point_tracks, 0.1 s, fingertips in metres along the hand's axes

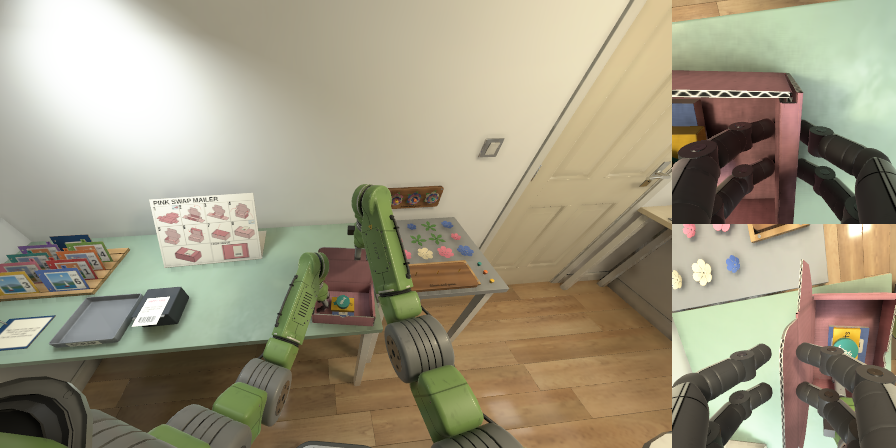R 87 85 736, 1 54 84, -6 84 -54, 19, tips 18 -17 147, 18 18 146, -18 18 146, -18 -18 146. L -79 301 839, -5 71 71, -100 -8 1, 13, tips 18 14 147, 18 -15 147, -18 -15 146, -18 16 146. Base. Camera 799, 0 -75 -66
0: (365.1, 229.9, 0.636)
1: (361.5, 243.5, 0.747)
2: (361.5, 254.2, 0.726)
3 thumb: (0.018, -0.017, 0.147)
4 index: (0.018, 0.018, 0.146)
5 middle: (-0.018, 0.018, 0.146)
6 ring: (-0.018, -0.018, 0.146)
10: (313.3, 287.3, 0.754)
11: (309.6, 303.1, 0.839)
12: (318.3, 303.8, 0.839)
13 thumb: (0.018, 0.014, 0.147)
14 index: (0.018, -0.015, 0.147)
15 middle: (-0.018, -0.015, 0.146)
16 ring: (-0.018, 0.016, 0.146)
base: (0.000, 0.000, 0.000)

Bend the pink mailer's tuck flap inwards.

0: (364.9, 232.1, 0.640)
1: (361.3, 246.3, 0.750)
2: (361.3, 254.9, 0.733)
3 thumb: (0.018, -0.012, 0.147)
4 index: (0.018, 0.014, 0.146)
5 middle: (-0.018, 0.014, 0.146)
6 ring: (-0.018, -0.014, 0.146)
10: (313.3, 287.3, 0.754)
11: (310.7, 303.1, 0.839)
12: (317.1, 303.6, 0.839)
13 thumb: (0.018, 0.009, 0.147)
14 index: (0.018, -0.010, 0.147)
15 middle: (-0.018, -0.010, 0.146)
16 ring: (-0.018, 0.011, 0.146)
